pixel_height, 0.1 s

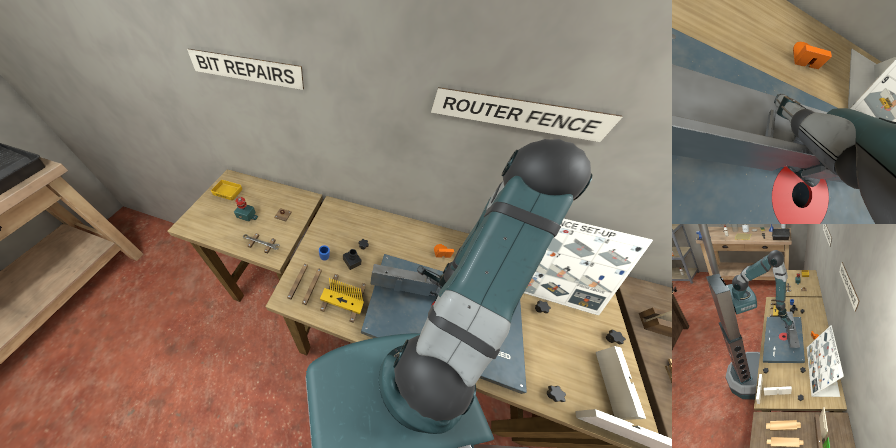R 317 841 353, -28 92 -26, 61 38 69, 0, tips 65 95 79, 22 52 88, 5 48 83. Base. Camera 926, 0 78 62, 100 0 0

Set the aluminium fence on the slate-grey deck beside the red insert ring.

R415291095503486499500t499500500i500499495m500499494
